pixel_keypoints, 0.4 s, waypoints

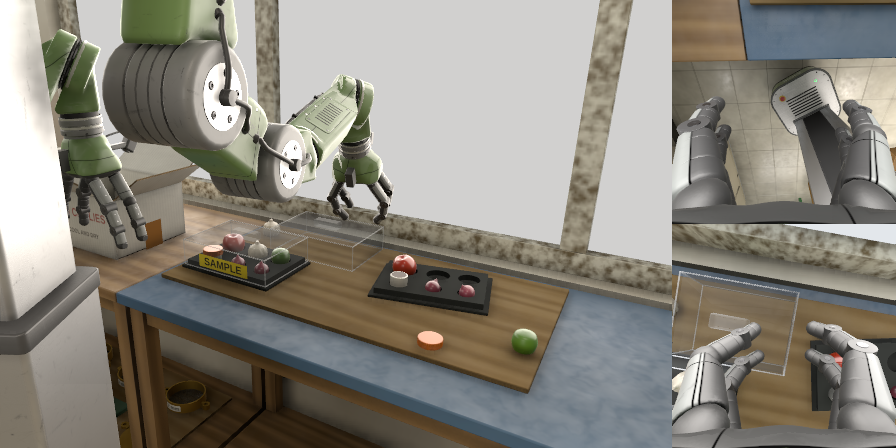R 54 -29 1097, 13 72 68, 95 12 -30, 50, tips 18 -33 147, 18 33 147, -18 34 147, -18 -33 147. L -373 7 860, 3 94 34, 84 16 -52, 126, tips 18 74 147, 18 -74 147, -18 -74 147, -18 74 147. Base. Camera 455, 2 -94 -33

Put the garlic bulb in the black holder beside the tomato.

R484396559466463545495462570t500500500i500500500m500500500r500501500 L252395500295517500239495500 B500500500
